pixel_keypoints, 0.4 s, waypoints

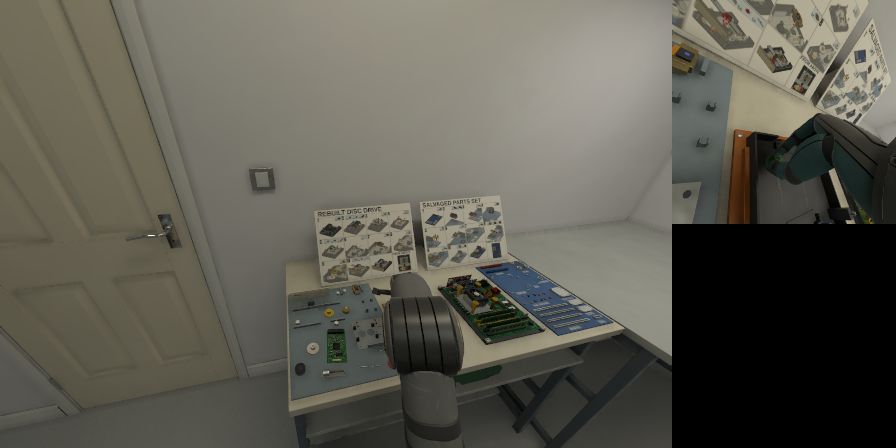R 221 282 769, 1 88 47, 46 -42 78, 2, tips 13 28 104, 13 48 105, 6 37 55. Base. Camera 629, 0 -89 -46

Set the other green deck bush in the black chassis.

R568583503562624508563620498t501506498i501495498m500500500 B500500500
